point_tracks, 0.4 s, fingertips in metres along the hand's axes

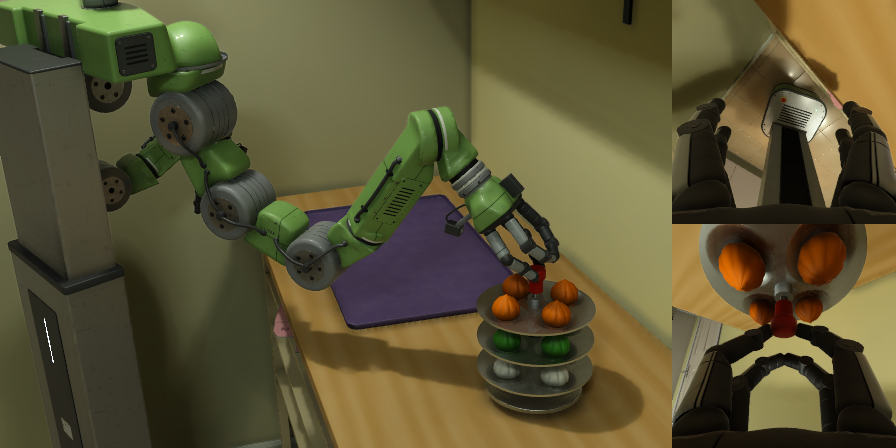R 310 57 1347, 66 75 -1, 43 -37 82, 21, tips 18 -18 146, 18 19 146, -18 5 142, -18 -5 142. L -256 -30 2106, 6 92 38, 83 17 -53, 126, tips 18 74 147, 18 -74 147, -18 -74 147, -18 74 147. Base. Camera 1663, -6 -92 -38
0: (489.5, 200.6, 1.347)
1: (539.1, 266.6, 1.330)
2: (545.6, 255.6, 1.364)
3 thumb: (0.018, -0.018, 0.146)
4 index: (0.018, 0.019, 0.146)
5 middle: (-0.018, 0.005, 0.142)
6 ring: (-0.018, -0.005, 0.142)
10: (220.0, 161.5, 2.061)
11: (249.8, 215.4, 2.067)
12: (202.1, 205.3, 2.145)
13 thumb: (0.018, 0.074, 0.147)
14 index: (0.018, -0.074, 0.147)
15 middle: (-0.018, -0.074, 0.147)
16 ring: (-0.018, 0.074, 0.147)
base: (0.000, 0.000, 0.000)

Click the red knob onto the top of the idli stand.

0: (488.8, 205.1, 1.350)
1: (539.5, 269.0, 1.339)
2: (543.6, 262.0, 1.360)
3 thumb: (0.018, 0.007, 0.134)
4 index: (0.018, -0.015, 0.129)
5 middle: (-0.018, -0.014, 0.131)
6 ring: (-0.018, 0.014, 0.131)
10: (220.0, 161.5, 2.061)
11: (249.8, 215.3, 2.068)
12: (202.1, 205.3, 2.146)
